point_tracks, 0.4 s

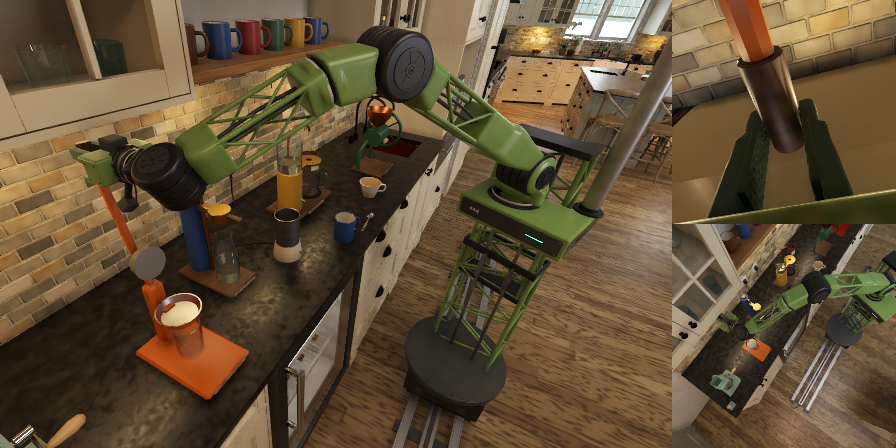R -492 -144 672, -89 -28 37, -46 47 -75, 26. Base. Camera 816, 6 -83 -56
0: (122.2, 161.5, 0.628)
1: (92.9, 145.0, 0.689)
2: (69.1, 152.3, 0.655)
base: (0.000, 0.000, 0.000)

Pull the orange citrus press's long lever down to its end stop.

0: (151.6, 162.8, 0.589)
1: (118.4, 151.9, 0.654)
2: (99.1, 158.6, 0.626)
